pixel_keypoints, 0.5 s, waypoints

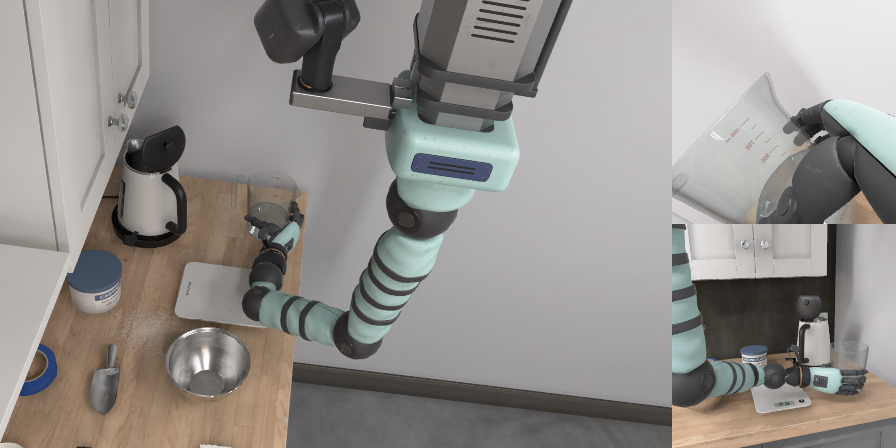R -161 -27 1832, -51 -53 68, 86 -24 45, 96, tips 15 -11 123, 26 110 122, 5 106 125, -16 104 122, -39 98 105. Base. Camera 1351, 16 -71 -68

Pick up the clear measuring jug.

R450535464401506455438482461t504544503i500484505m499480501r499495501l500500500 B500500500
